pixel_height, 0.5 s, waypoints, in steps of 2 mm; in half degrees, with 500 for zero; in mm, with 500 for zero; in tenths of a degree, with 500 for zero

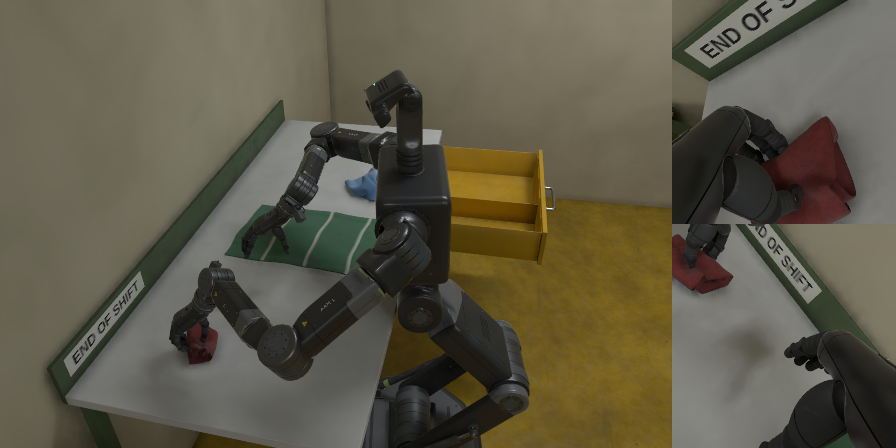R -248 1002 1357, -8 100 -2, -98 -9 -17, 96, tips 15 -12 123, 21 106 124, 4 106 125, -12 106 122, -28 104 102. L -427 1100 1110, 7 100 1, 99 -7 8, 29, tips 15 -27 124, 21 -70 125, 4 -72 125, -12 -67 121, -28 -69 109. Base. Camera 1932, -3 56 83, 100 5 0

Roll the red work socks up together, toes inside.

R266251465t500500500i500500500m500501500r500500500l500501500 L192340414500500505501t500500501i500499500m500500501r500500500l500500500
